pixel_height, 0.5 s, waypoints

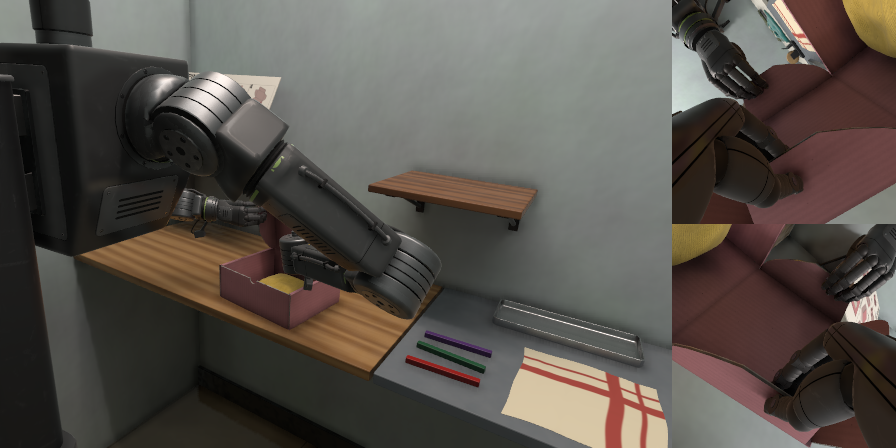R -10 327 969, 66 8 75, -75 0 66, 0, tips 13 33 104, 17 44 105, 4 44 105, -10 44 102, -23 42 92. L -176 327 1095, 75 8 66, -66 -1 75, 0, tips 11 -32 105, 17 -44 104, 5 -42 105, -11 -43 103, -23 -45 93. Base. Camera 528, 2 29 96, 100 -7 0

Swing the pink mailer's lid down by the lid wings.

R320235199500504501500t504522490i499491496m500496498r500496499l500499500 L262217199499502500500t504476489i500507497m499508495r501503499l502505498 B500500500
